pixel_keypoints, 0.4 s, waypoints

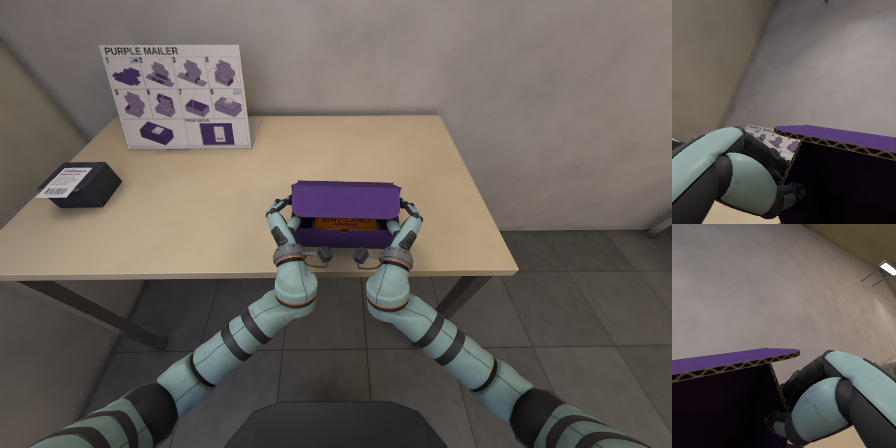R 130 -41 570, -22 -66 72, 82 -53 -24, 2, tips 14 32 104, 17 51 107, 4 43 104. L -93 -48 575, 29 -64 71, 80 57 19, 0, tips 17 -34 104, 20 -50 108, 4 -42 103. Base. Head 0 42. Camera 1331, 0 -63 -78

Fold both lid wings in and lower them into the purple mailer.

R580527504550477506561466503t499497500i500504499m500503500 L433520503462470504456462504t498490496i496519493m500501500 B500500500 E499500
